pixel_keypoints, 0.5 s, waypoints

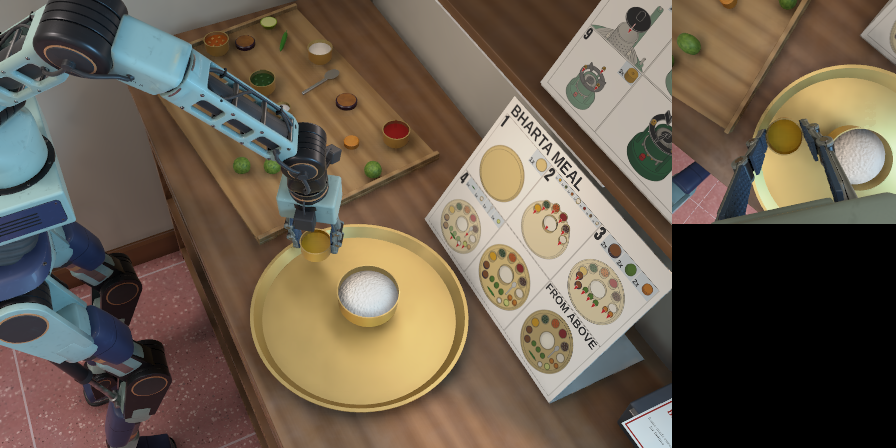R -36 28 1351, 4 48 88, 98 15 -12, 56. Base. Camera 1151, -1 -62 -79

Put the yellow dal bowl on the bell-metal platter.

R498480521483521520520534519 B500500500
